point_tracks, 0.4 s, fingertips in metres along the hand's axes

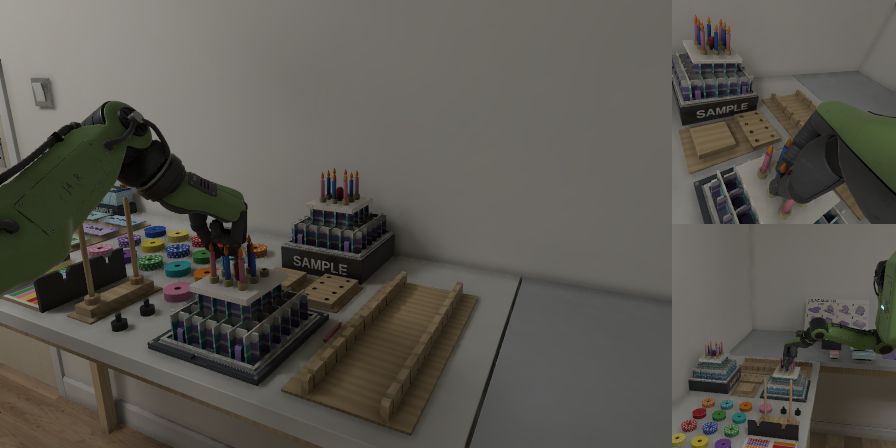R -165 37 688, -1 81 58, 97 -12 19, 0, tips 15 36 125, 16 57 126, 7 44 66, -10 41 59. Base. Camera 367, 0 -96 -29
0: (211.7, 177.5, 0.618)
1: (216.3, 249.1, 0.686)
2: (230.3, 247.2, 0.690)
3 thumb: (0.015, 0.036, 0.125)
4 index: (0.016, 0.057, 0.126)
5 middle: (0.007, 0.044, 0.066)
6 ring: (-0.010, 0.041, 0.059)
base: (0.000, 0.000, 0.000)

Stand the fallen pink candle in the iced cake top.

0: (212.0, 177.7, 0.618)
1: (214.3, 249.5, 0.686)
2: (232.7, 247.1, 0.691)
3 thumb: (0.015, 0.031, 0.124)
4 index: (0.015, 0.062, 0.125)
5 middle: (0.007, 0.043, 0.071)
6 ring: (-0.010, 0.040, 0.064)
